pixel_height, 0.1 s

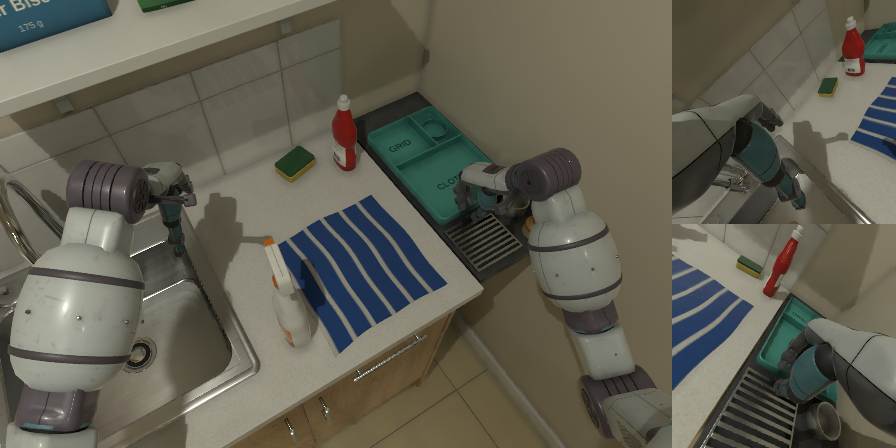R 292 867 634, 0 100 0, -51 0 86, 18, tips 21 39 153, 30 78 155, 6 77 154. L -315 706 508, 0 100 0, 12 0 -99, 119, tips 21 14 152, 30 -130 154, 6 -130 154. Base. Camera 934, -2 82 57, 100 3 0

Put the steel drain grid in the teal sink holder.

R468212048500500500501t500500500i500500499m500500500 L180215228 B500500500
